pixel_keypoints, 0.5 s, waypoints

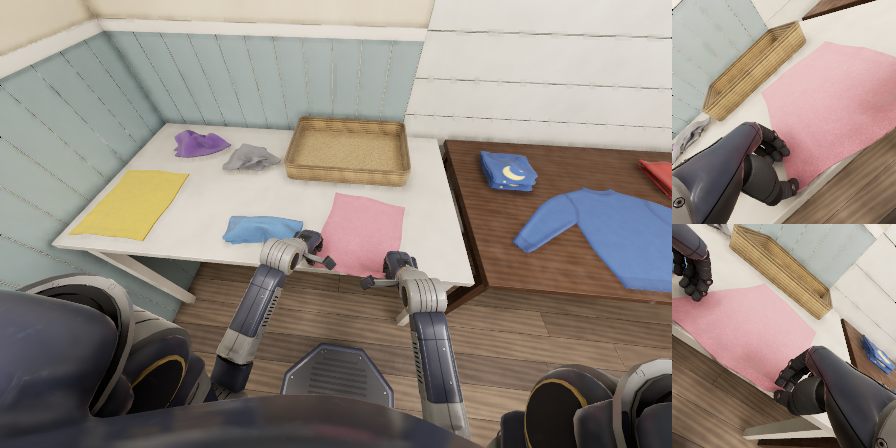R 154 149 663, -3 53 85, 9 -84 53, 1, tips 16 41 125, 22 57 125, 4 56 125, -13 51 121, -28 53 109. L -67 99 715, 4 56 82, -27 80 -53, 34, tips 15 -23 125, 21 -71 126, 4 -71 125, -12 -72 122, -28 -74 109. Base. Head 8 55. Camera 662, 0 -57 -82

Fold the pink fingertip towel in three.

R561549499551576503550570496t501515494i499493498m500495498r500500500l500500500 L473518507476560504482534510t500500500i500500500m500501500r500500500 B500500500 E500500
